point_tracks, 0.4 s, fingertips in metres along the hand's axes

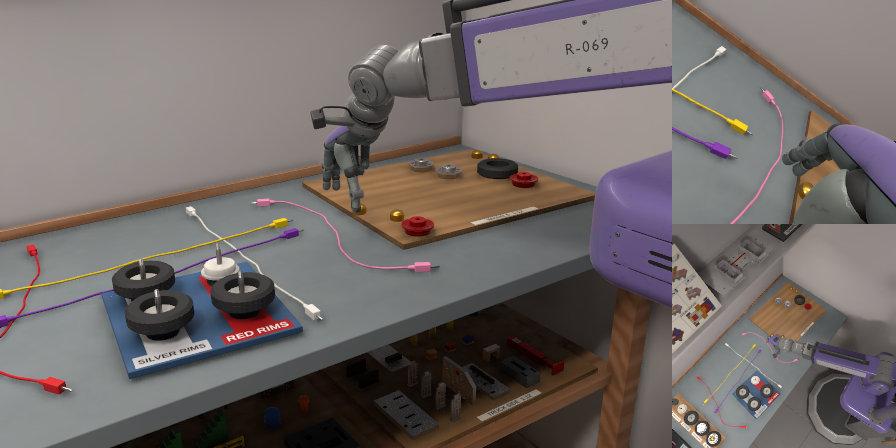R 11 -50 1091, 3 93 37, -36 -33 87, 93, tips 15 -7 122, 24 101 120, 6 102 123, -9 31 78, -18 32 70. Base. Camera 447, -3 -93 -37
0: (339.9, 118.4, 1.047)
1: (355.4, 202.5, 1.042)
2: (329.7, 181.9, 1.141)
3 thumb: (0.015, -0.007, 0.122)
4 index: (0.024, 0.101, 0.120)
5 middle: (0.006, 0.102, 0.123)
6 ring: (-0.009, 0.031, 0.078)
7 little: (-0.018, 0.032, 0.070)
base: (0.000, 0.000, 0.000)

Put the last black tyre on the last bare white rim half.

0: (376.1, 107.3, 1.121)
1: (387.9, 186.2, 1.115)
2: (366.9, 167.3, 1.217)
4 index: (0.024, 0.102, 0.120)
6 ring: (-0.009, 0.032, 0.077)
7 little: (-0.018, 0.032, 0.071)
